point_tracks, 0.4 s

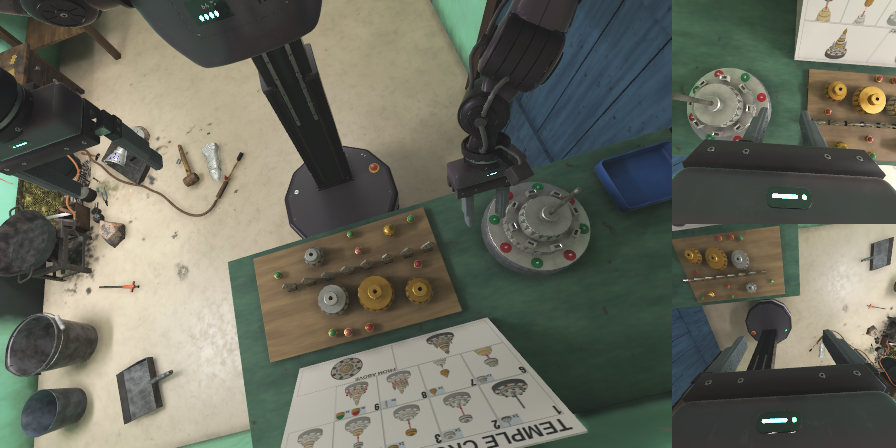R -289 -65 427, 19 31 93, -95 28 10, 110. L 271 -17 605, 28 72 64, -95 28 10, 45. Base. Camera 778, -19 -31 -93
0: (6.2, 115.1, 0.315)
1: (155.4, 156.9, 0.420)
2: (65.6, 187.1, 0.433)
10: (484.2, 158.0, 0.528)
11: (466.0, 218.6, 0.608)
12: (501.8, 208.5, 0.601)
base: (0.000, 0.000, 0.000)

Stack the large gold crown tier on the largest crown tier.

0: (5.6, 114.6, 0.315)
1: (155.0, 156.5, 0.420)
2: (65.2, 186.8, 0.433)
10: (427.5, 194.8, 0.547)
11: (417.0, 248.9, 0.627)
12: (451.1, 239.5, 0.620)
